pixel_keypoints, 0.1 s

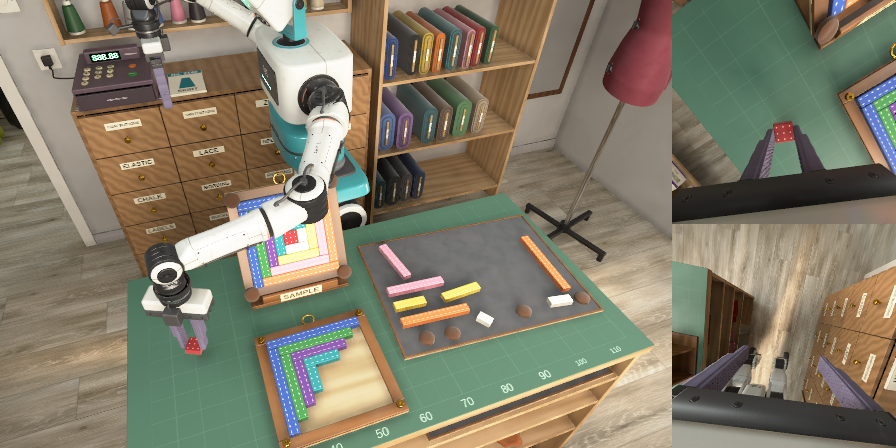R -495 -380 1298, 0 74 67, -36 -63 69, 128. L -320 264 1005, 0 74 67, 100 6 -6, 34. Base. Camera 939, 0 -74 -68

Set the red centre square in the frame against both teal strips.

R318242500 L345625500361674501353673499 B500500514
